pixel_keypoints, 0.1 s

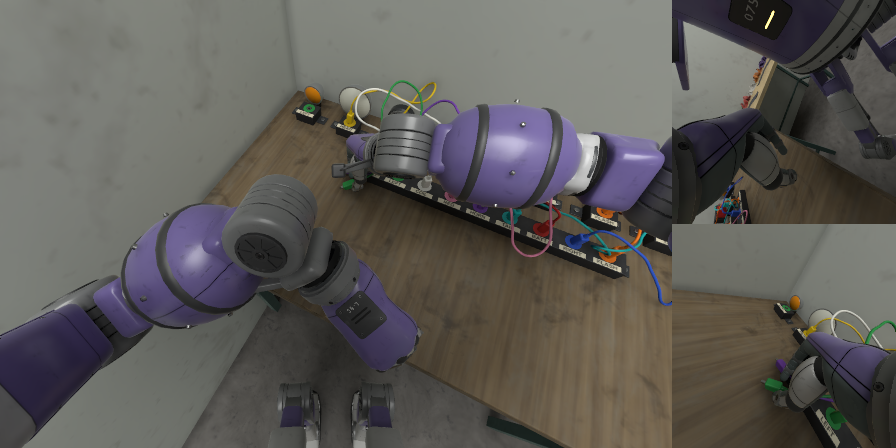R 37 -91 568, -8 48 87, -18 -87 46, 9, tips 15 30 124, 15 64 125, 6 43 74, -10 40 66. L 68 138 366, 38 28 88, -55 -69 46, 15, tips 15 -26 124, 15 -67 126, 6 -44 75, -10 -40 66. Base. Head 0 62. Camera 483, 0 -47 -88

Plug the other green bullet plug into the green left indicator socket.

R528366504518443499514424504i499503500m500500500r500500500 L522664501543640498557669503t500500500i500500500m500500500r500500500 B500500500
